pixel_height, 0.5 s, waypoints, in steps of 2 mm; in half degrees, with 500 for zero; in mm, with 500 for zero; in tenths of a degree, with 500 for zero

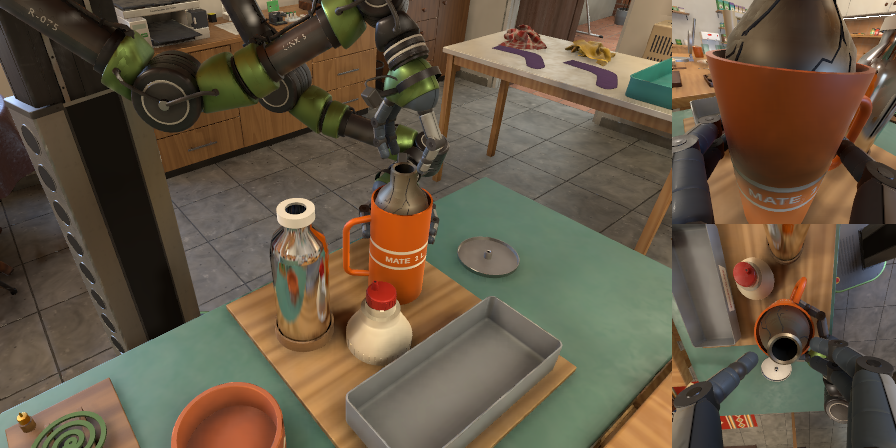R 108 361 679, 0 100 0, -62 0 79, 56, tips 0 -37 145, 12 36 146, -12 36 147. L 106 517 684, -5 19 -98, -100 0 5, 96, tips 0 55 145, 12 -58 146, -12 -58 146. Base. Camera 1520, -1 59 81, 100 1 0

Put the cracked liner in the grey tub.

R403176560500500500492t500504500i500496500m500496500 L397231502500500500485t500473499i500524500m500524500 B500500500
